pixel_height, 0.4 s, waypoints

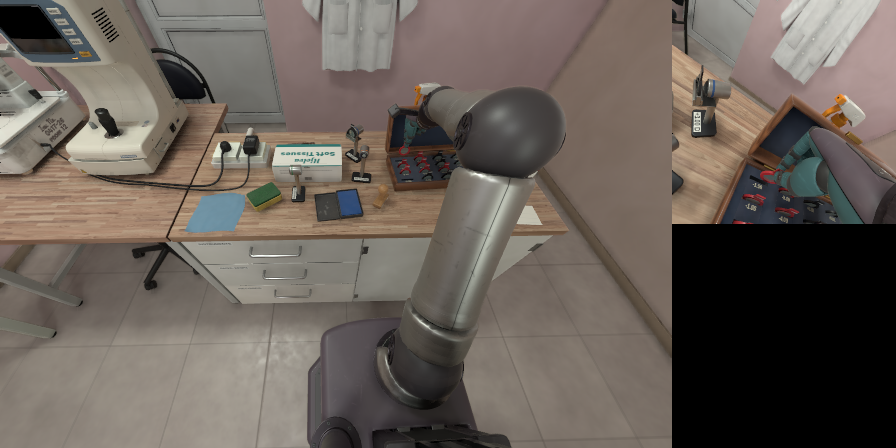R 234 496 685, 0 100 8, 3 -8 100, 0, tips 15 41 125, 16 54 126, 6 44 66, -10 41 60, -21 40 54. Base. Head -3 54. Camera 606, 0 81 58, 100 0 0

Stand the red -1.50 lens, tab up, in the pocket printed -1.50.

R404145087501500500500t501508498i501491497m500500500r500500500l500500500 B500500500
